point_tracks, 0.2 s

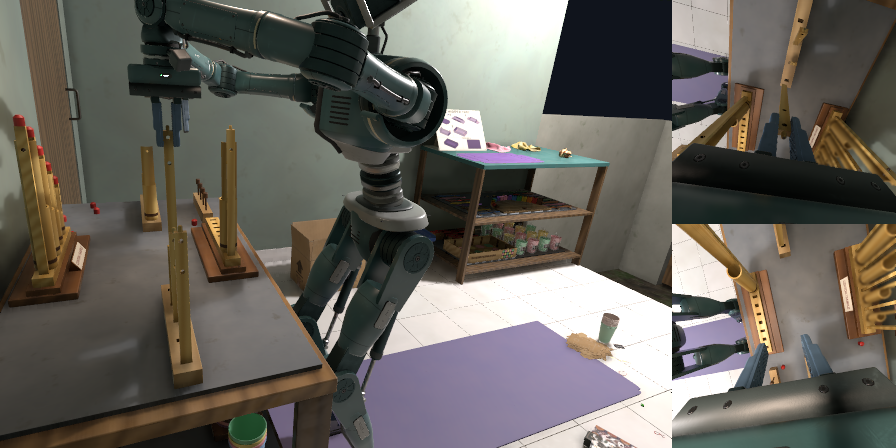R -385 -229 1018, 8 100 3, -91 8 -41, 47. L -294 -148 756, -7 94 33, -91 7 -41, 15. Base. Camera 456, 8 -94 -33
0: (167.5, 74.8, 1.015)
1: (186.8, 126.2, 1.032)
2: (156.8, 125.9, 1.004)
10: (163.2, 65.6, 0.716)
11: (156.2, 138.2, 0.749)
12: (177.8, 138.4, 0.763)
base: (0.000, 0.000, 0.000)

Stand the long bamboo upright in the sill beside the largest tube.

0: (155.3, 76.5, 1.048)
1: (174.1, 126.3, 1.066)
2: (144.7, 125.9, 1.038)
10: (175.0, 61.4, 0.759)
11: (172.5, 130.3, 0.795)
12: (184.0, 130.5, 0.803)
